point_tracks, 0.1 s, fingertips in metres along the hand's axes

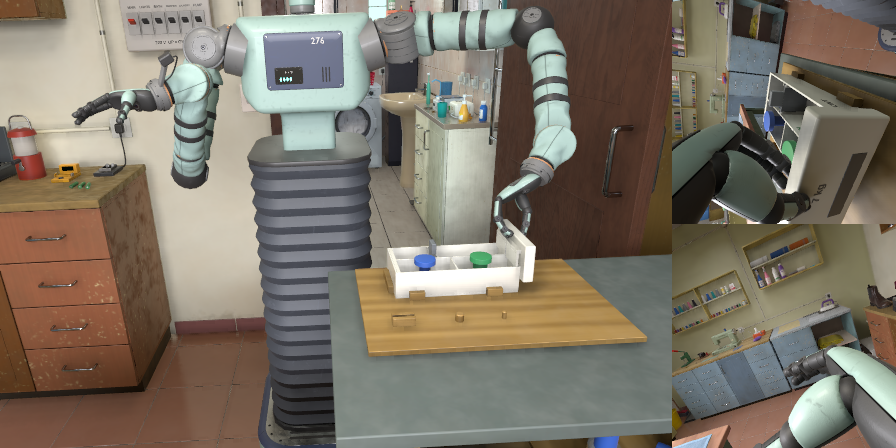R -447 -200 949, -30 66 -69, -95 -13 30, 81, tips 13 -10 103, 18 89 104, 3 90 105. L 356 15 1003, 4 97 -23, 100 -5 -2, 15, tips 13 -24 105, 17 -51 105, 4 -51 105. Base. Camera 1357, -4 -93 -35
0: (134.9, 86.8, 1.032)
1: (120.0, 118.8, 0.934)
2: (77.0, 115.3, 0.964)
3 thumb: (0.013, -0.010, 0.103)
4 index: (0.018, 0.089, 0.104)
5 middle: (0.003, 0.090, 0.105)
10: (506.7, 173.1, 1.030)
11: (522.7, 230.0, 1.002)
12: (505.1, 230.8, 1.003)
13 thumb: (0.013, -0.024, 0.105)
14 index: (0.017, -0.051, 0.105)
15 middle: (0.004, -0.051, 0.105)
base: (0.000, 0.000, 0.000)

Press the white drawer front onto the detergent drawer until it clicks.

0: (134.7, 86.9, 1.032)
1: (119.8, 118.8, 0.935)
2: (76.8, 115.4, 0.964)
10: (506.8, 175.4, 1.032)
11: (519.2, 232.4, 1.004)
12: (508.9, 232.8, 1.005)
13 thumb: (0.014, -0.040, 0.099)
14 index: (0.017, -0.041, 0.102)
15 middle: (0.004, -0.045, 0.103)
